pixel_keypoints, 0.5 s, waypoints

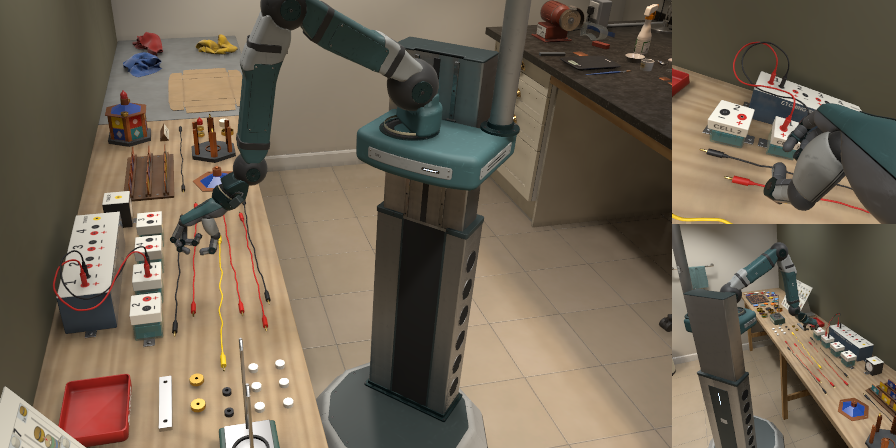R -318 72 1498, -7 98 20, -99 -9 7, 10, tips 18 29 106, 18 65 108, 6 43 74. Base. Camera 947, 1 -86 -50

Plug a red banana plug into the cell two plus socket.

R356528520366601527350601526t500499501i500500500m500500500 B500500500
